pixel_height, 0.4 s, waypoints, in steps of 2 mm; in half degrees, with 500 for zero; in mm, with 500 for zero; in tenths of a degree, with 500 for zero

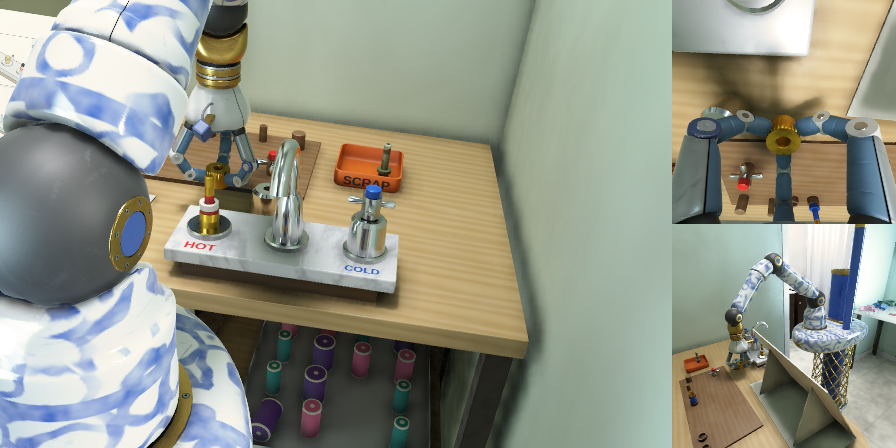R -128 474 877, 0 100 0, -83 0 56, 28, tips 0 -23 132, 19 11 132, -19 10 132. Base. Camera 1372, 5 52 85, 100 -10 0

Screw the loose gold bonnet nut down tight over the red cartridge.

R216156469500464500485t500506496i490495494m510495494 B500500500
